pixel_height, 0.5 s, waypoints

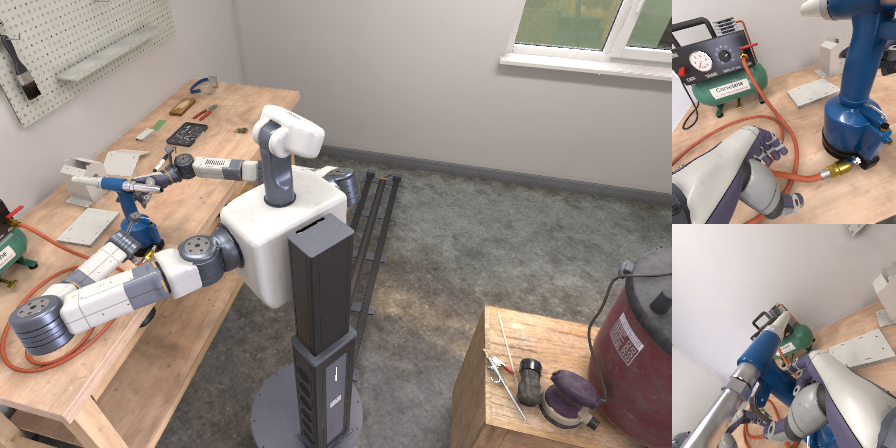R -664 900 1128, -17 17 -97, -99 0 17, 49, tips 14 5 126, 16 93 127, 6 44 72, -10 40 64, -21 39 58. L -661 1013 961, 8 92 39, 98 0 -20, 57, tips 15 -11 125, 21 -82 125, 4 -83 125, -13 -83 121, -27 -86 109. Base. Camera 1116, 1 66 75, 100 -1 0

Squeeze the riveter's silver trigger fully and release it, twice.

R132199217499500500481t505534496i502462497m500500494r500500495l500500496 L125260103500499500501t500500500i500499500m500500500r500500500 B500500500
